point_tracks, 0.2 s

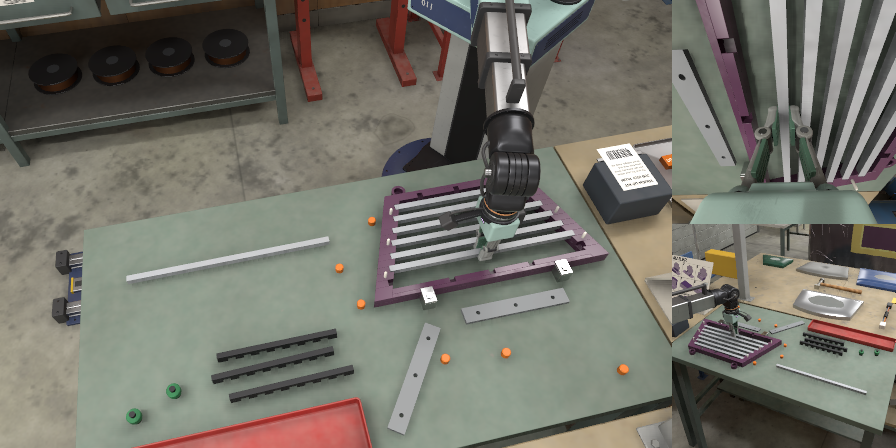R 288 49 1100, 1 57 82, -21 -80 56, 11. Base. Camera 965, -1 -57 -82
0: (496.8, 212.3, 1.001)
1: (485.5, 254.9, 1.091)
2: (479.8, 241.7, 1.108)
base: (0.000, 0.000, 0.000)

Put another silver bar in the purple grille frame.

0: (496.3, 213.1, 1.003)
1: (484.1, 253.2, 1.096)
2: (480.4, 244.6, 1.107)
